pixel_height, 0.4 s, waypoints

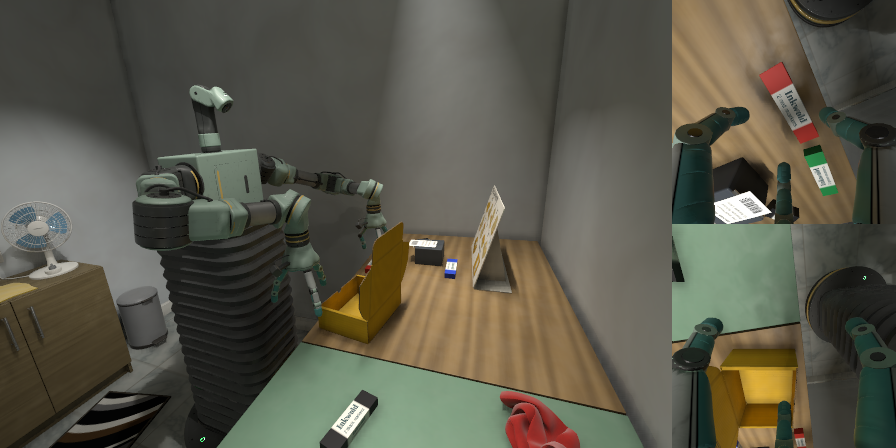R -110 402 731, 2 100 4, -46 -2 89, 142, tips 0 -82 147, 71 41 146, -70 41 146. L 136 467 1229, 3 100 -1, -93 4 36, 89, tips 0 53 147, 45 -26 147, -45 -26 147. Base. Camera 561, -2 28 96, 100 7 0

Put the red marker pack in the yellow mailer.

R305295159t500499500i500500500m500500500 L376262018500503500499t500500500i500500500m500500500 B500500500
